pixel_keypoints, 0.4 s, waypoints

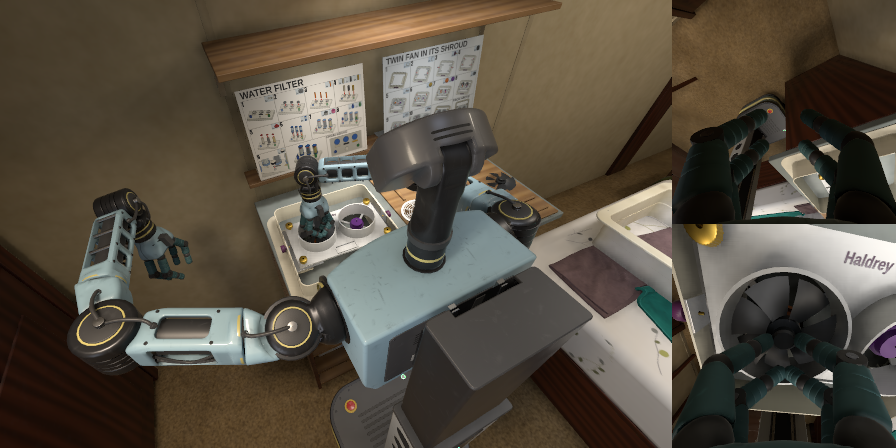R -54 24 1009, 12 77 63, 86 -40 33, 18, tips 18 -17 131, 19 17 131, -19 7 127, -19 -5 127. L -415 115 828, 23 69 69, 8 -72 69, 32, tips 19 24 131, 19 -24 131, -19 -24 131, -19 24 131. Base. Camera 828, -6 -69 -72

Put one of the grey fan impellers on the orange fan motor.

R476463499475515497489504501t500492500i500507499m500509501r500490502 L313519499347550503337578496t500500500i500500500m500500499r500500500 B500500500
